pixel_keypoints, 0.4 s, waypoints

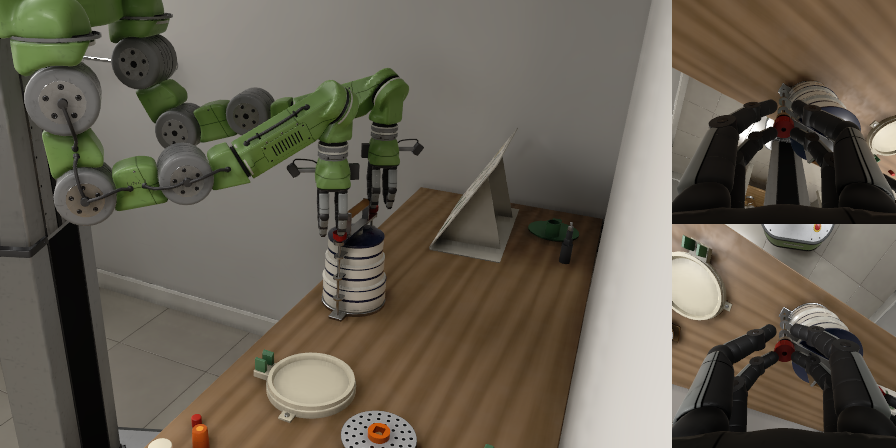R -10 5 1276, -2 92 39, -9 -39 92, 15, tips 18 -16 147, 18 15 146, -18 16 147, -18 -15 147. L 102 -55 1427, -3 92 39, 9 39 -92, 15, tips 19 15 147, 18 -15 147, -18 -15 147, -18 16 147. Base. Camera 724, 3 -92 -39

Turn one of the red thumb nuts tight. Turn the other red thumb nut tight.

R496420500496508497493497501t500500500i500500500m500500500r500500500 L546388501544466504542459499t500501500i500500500m500500500r500499499 B500500500
